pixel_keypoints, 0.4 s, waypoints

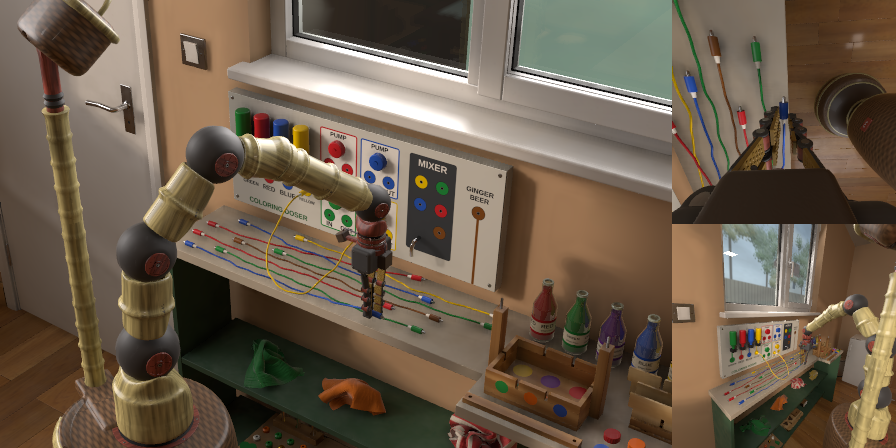R 80 193 2261, 1 86 51, -58 42 -70, 13. Base. Camera 1346, 0 -87 -50

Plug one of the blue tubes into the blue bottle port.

R566554467568618467562626469 B500500500
